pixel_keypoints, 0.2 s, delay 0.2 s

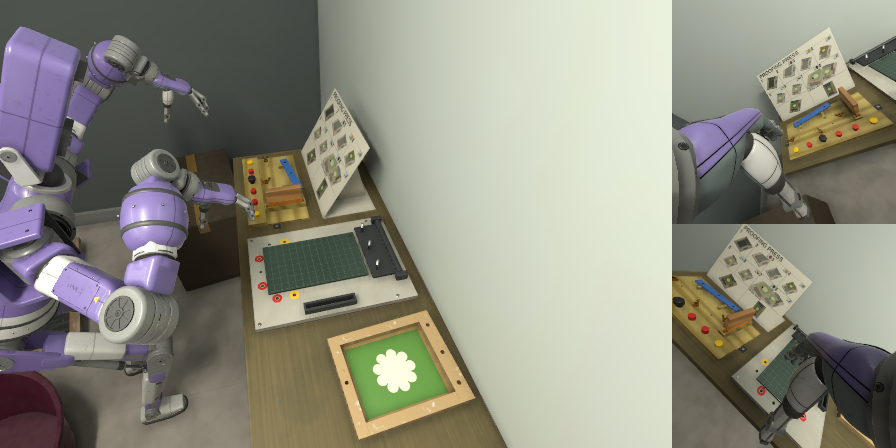R -278 -14 903, 0 71 71, 89 -32 31, 96, tips 15 -12 123, 21 106 124, 4 106 125, -13 107 122. L -461 -332 1100, 0 71 71, -89 32 -32, 96, tips 15 12 123, 21 -106 124, 4 -106 125, -13 -107 122. Base. Camera 822, 0 -71 -71

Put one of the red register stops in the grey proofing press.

R379436499367502499412481499 L338280499331344499369332499 B544434392
